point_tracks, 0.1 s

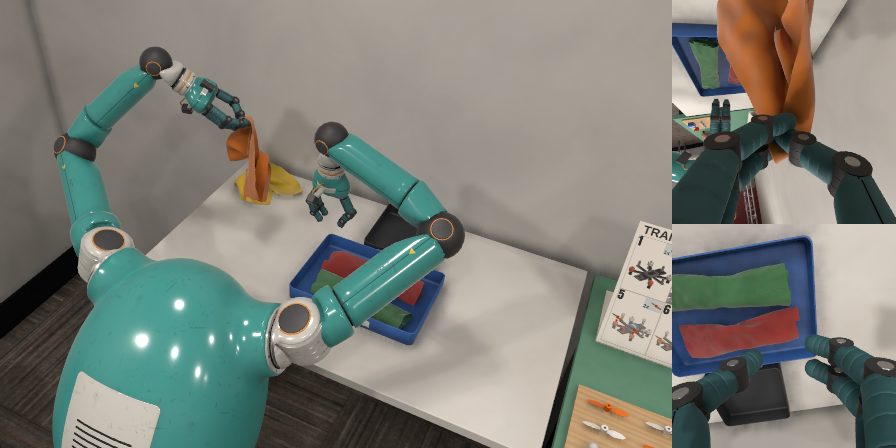R -11 -16 1503, -1 68 73, -85 -39 36, 34, tips 0 -26 145, 12 25 147, -12 25 147. L -223 -245 1542, 77 49 40, 22 -80 56, 0, tips 0 1 144, 12 1 145, -12 -3 147. Base. Camera 1163, 5 -77 -64
0: (330.6, 178.7, 1.415)
1: (340.3, 220.9, 1.493)
2: (320.6, 211.8, 1.512)
3: (0.000, -0.026, 0.145)
4: (0.012, 0.025, 0.147)
5: (-0.012, 0.025, 0.147)
10: (198.6, 91.5, 1.493)
11: (242.8, 117.5, 1.547)
12: (240.2, 123.5, 1.536)
13: (0.000, 0.001, 0.144)
14: (0.012, 0.001, 0.145)
15: (-0.012, -0.003, 0.147)
base: (0.000, 0.000, 0.000)

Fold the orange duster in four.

0: (333.5, 181.6, 1.413)
1: (344.0, 223.2, 1.492)
2: (322.8, 216.4, 1.507)
4: (0.012, 0.026, 0.147)
5: (-0.012, 0.026, 0.147)
10: (203.0, 91.0, 1.491)
11: (247.0, 116.7, 1.547)
12: (244.6, 122.7, 1.536)
13: (0.000, -0.021, 0.129)
14: (0.012, 0.019, 0.136)
15: (-0.012, 0.018, 0.135)
